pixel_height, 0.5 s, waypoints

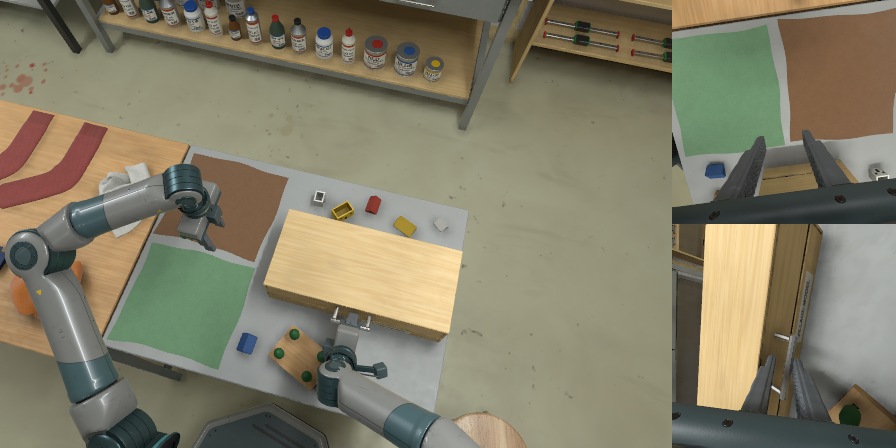R 40 1164 242, 15 78 61, -19 63 -76, 26. L -298 1087 446, 0 100 0, 25 0 97, 55. Base. Camera 1265, 0 92 40, 100 0 0

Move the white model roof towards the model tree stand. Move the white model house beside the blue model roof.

R350325087499500501499 L214234178
